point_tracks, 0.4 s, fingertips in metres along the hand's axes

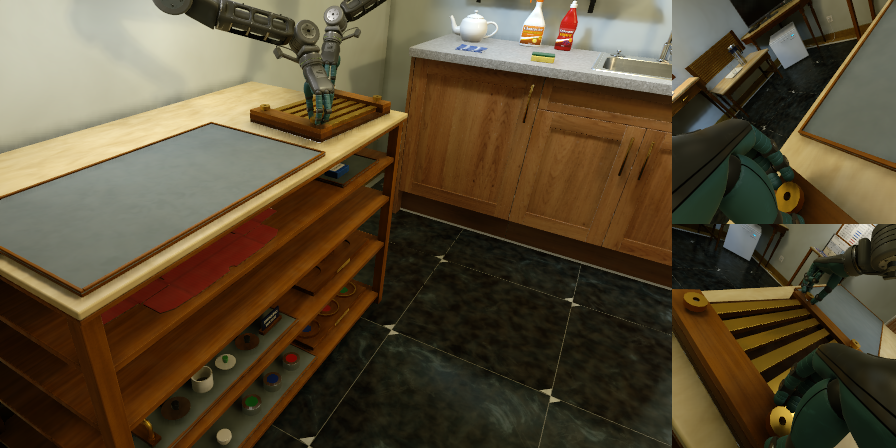R -16 -489 1668, -5 86 51, -19 49 -85, 34, tips 15 22 124, 24 70 125, 6 72 126, -10 41 57. L -56 -298 1335, -5 87 50, -52 -45 72, 34, tips 15 -21 125, 24 -71 126, 6 -70 125, -10 -42 57. Base. Camera 1295, 5 -87 -50
0: (332.0, 47.5, 1.607)
1: (331.9, 81.4, 1.691)
2: (328.8, 85.2, 1.646)
3 thumb: (0.015, 0.022, 0.124)
4 index: (0.024, 0.070, 0.125)
5 middle: (0.006, 0.072, 0.126)
6 ring: (-0.010, 0.041, 0.057)
10: (316.2, 72.8, 1.276)
11: (310.2, 113.9, 1.355)
12: (319.8, 119.4, 1.316)
13 thumb: (0.015, -0.021, 0.125)
14 index: (0.024, -0.071, 0.126)
15 middle: (0.006, -0.070, 0.125)
16 ring: (-0.010, -0.042, 0.057)
base: (0.000, 0.000, 0.000)

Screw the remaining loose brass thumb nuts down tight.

0: (332.0, 47.5, 1.606)
1: (325.2, 81.5, 1.686)
2: (335.5, 85.3, 1.648)
3 thumb: (0.015, 0.020, 0.124)
4 index: (0.024, 0.073, 0.125)
5 middle: (0.006, 0.074, 0.125)
6 ring: (-0.010, 0.040, 0.065)
10: (315.7, 72.8, 1.276)
11: (304.4, 115.7, 1.338)
12: (325.0, 117.6, 1.332)
13 thumb: (0.015, -0.019, 0.125)
14 index: (0.024, -0.074, 0.126)
15 middle: (0.007, -0.073, 0.125)
16 ring: (-0.010, -0.040, 0.066)
